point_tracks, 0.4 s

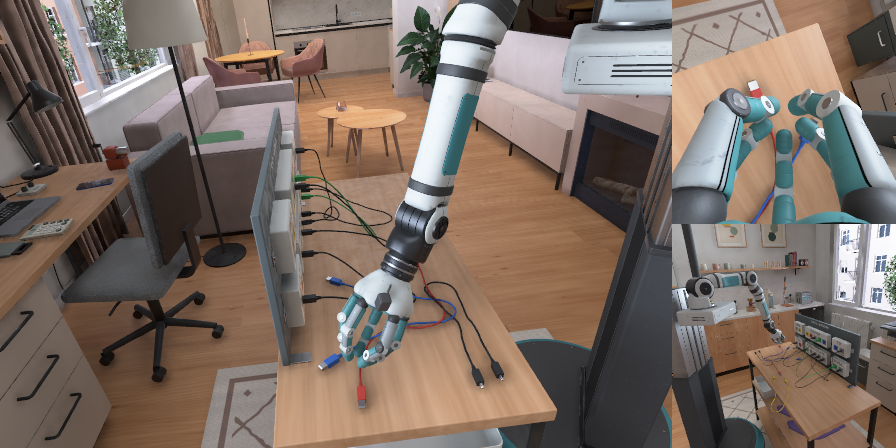R 38 220 700, -41 91 8, -37 -25 90, 25, tips 0 -20 147, 19 -6 147, 12 16 147, -12 17 146, -20 -6 147. Base. Camera 1410, -9 -87 -48
0: (387.1, 289.1, 0.691)
1: (363.0, 358.8, 0.680)
2: (352.0, 345.1, 0.720)
3: (0.000, -0.020, 0.147)
4: (0.019, -0.006, 0.147)
5: (0.012, 0.016, 0.147)
6: (-0.012, 0.017, 0.146)
7: (-0.020, -0.006, 0.147)
base: (0.000, 0.000, 0.000)

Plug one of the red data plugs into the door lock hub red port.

0: (386.3, 288.1, 0.693)
1: (362.4, 357.8, 0.682)
2: (351.4, 344.0, 0.723)
4: (0.019, -0.006, 0.146)
6: (-0.012, 0.017, 0.147)
7: (-0.019, -0.006, 0.147)
base: (0.001, -0.002, 0.000)
